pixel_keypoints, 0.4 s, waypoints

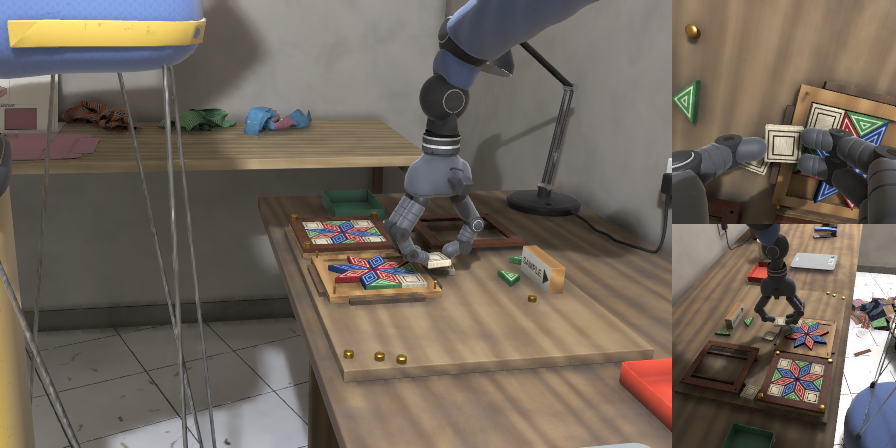R 161 56 1278, -3 95 30, -94 8 -34, 33, tips 0 -29 159, 15 26 160, -15 26 160. Camera 497, 3 -95 -30

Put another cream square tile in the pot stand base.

R565432541572532536551533544t500504498i500496499m500497499
